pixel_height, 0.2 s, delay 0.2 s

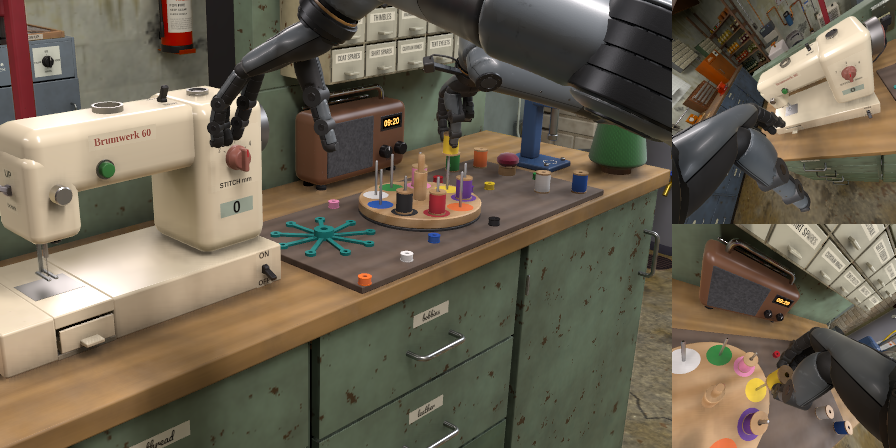R 218 399 1594, 0 100 0, -11 0 99, 22, tips 17 29 123, 25 67 124, 6 66 124, -14 42 57. L -61 242 965, 0 100 0, 95 0 -31, 96, tips 17 13 122, 29 -106 123, 6 -107 125, -18 -107 121. Camera 538, 0 34 94, 100 -1 0

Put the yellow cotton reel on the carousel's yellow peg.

R448139133500500500485t501514496i499492498m500493498r500500500 L278135295
